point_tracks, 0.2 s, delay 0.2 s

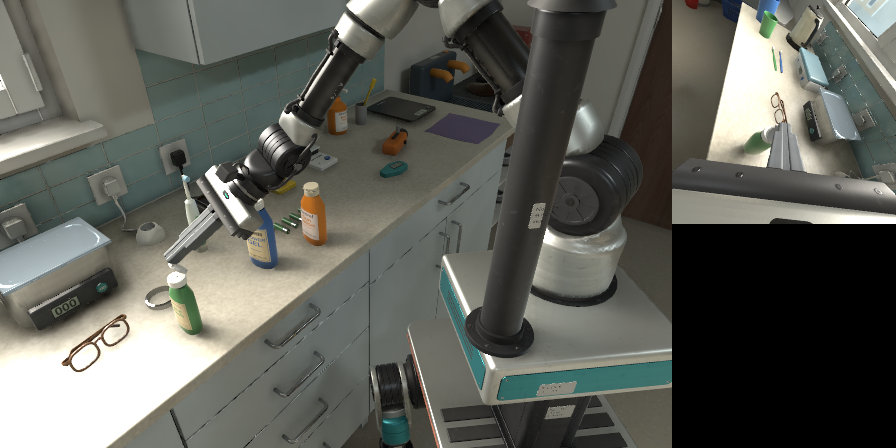R -287 56 840, -73 66 16, -57 -72 39, 0. Camera 678, -4 -82 -56
0: (220.4, 209.5, 0.821)
1: (175.8, 258.7, 0.836)
2: (170.9, 250.2, 0.844)

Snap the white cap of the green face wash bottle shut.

0: (215.9, 221.8, 0.823)
1: (171.4, 270.5, 0.838)
2: (166.6, 262.0, 0.846)
